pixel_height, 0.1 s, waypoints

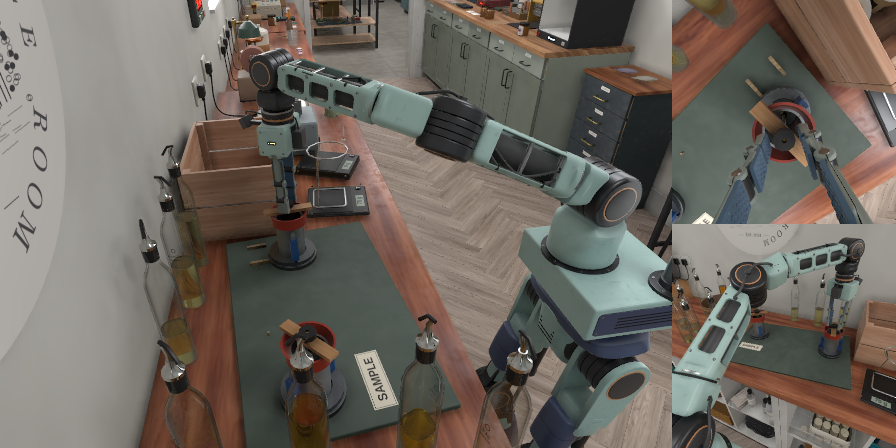R -126 519 884, 0 100 1, 23 -1 97, 38. Base. Camera 691, -2 56 83, 100 3 0

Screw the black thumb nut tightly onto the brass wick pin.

R285197172500448500499 B501500500
